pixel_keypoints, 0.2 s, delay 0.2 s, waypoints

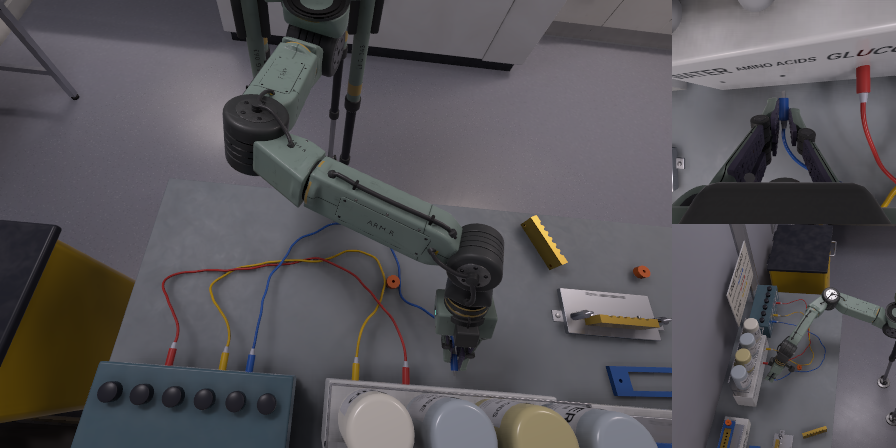R 214 233 599, 11 77 63, -98 -2 20, 11. Base. Camera 697, 7 -41 -91

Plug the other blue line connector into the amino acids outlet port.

R627639494623699496612698491 B500500500
